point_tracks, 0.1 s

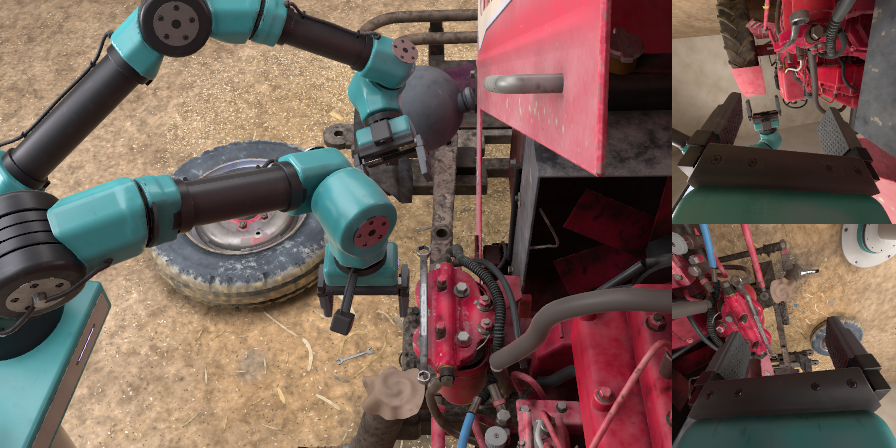R 42 109 1145, 10 65 75, -99 1 12, 94. L 102 -73 1379, 16 90 -39, 93 -28 -25, 94. Camera 1972, -9 -67 -74
0: (358.4, 246.7, 1.055)
1: (405.5, 300.6, 1.139)
2: (324.4, 300.6, 1.152)
10: (382.1, 118.9, 1.426)
11: (427.6, 169.8, 1.365)
12: (363.8, 189.4, 1.393)

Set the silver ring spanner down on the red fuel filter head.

done
